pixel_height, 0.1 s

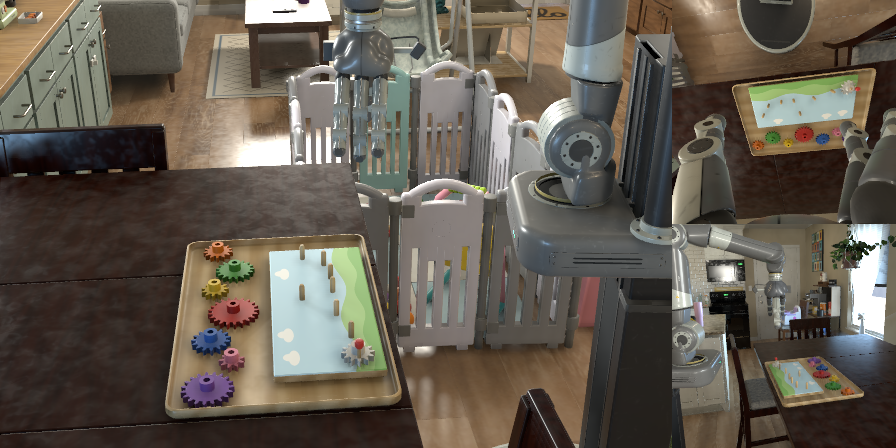R 41 522 1386, 0 100 0, -8 0 -100, 152, tips 0 -93 176, 30 125 157, 0 90 178, -30 125 157. Base. Camera 845, 0 45 89, 100 1 0

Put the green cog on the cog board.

R362128323500500500500t500500500i500500500r500500500 B511500560
